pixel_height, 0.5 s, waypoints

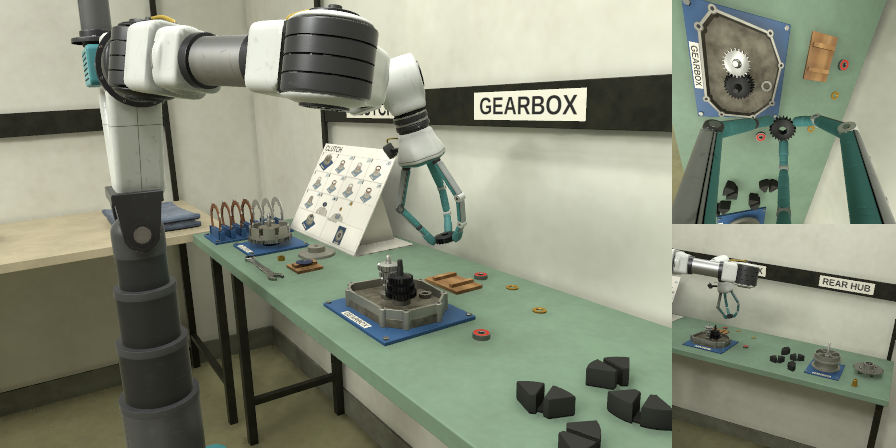R 187 261 1004, 26 96 4, 96 -27 10, 34, tips 0 -24 199, 18 11 199, -22 12 199. Base. Camera 416, -1 22 97, 100 6 0

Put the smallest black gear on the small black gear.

R398247134496513528485t499518495i484487493m522482490 B500500500
